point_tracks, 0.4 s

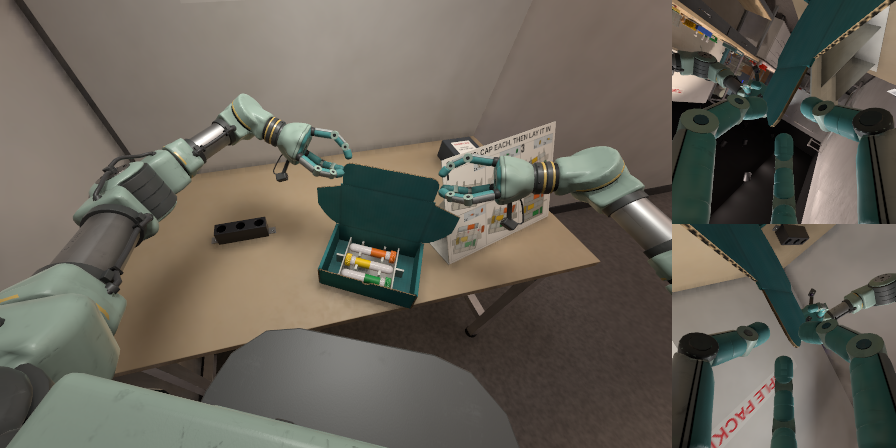R 236 -84 570, -90 1 44, -43 -23 -87, 30, tips 0 -23 146, 20 12 147, -20 12 147. L 12 -135 615, 90 43 8, -13 9 99, 34, tips 0 25 147, 22 -13 147, -22 -13 147. Base. Camera 665, 0 -64 -77
0: (512.6, 179.2, 0.517)
1: (446.4, 187.7, 0.592)
2: (444.8, 179.4, 0.548)
3: (0.000, -0.023, 0.146)
4: (0.020, 0.012, 0.147)
5: (-0.020, 0.012, 0.147)
10: (292.6, 140.3, 0.605)
11: (338.4, 167.6, 0.641)
12: (342.0, 160.3, 0.588)
13: (0.000, 0.025, 0.147)
14: (0.022, -0.013, 0.147)
15: (-0.022, -0.013, 0.147)
base: (0.000, 0.000, 0.000)

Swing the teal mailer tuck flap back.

0: (497.5, 179.9, 0.529)
1: (434.5, 188.2, 0.604)
2: (431.9, 180.0, 0.560)
10: (302.6, 145.1, 0.608)
11: (347.7, 172.0, 0.644)
12: (352.1, 165.1, 0.591)
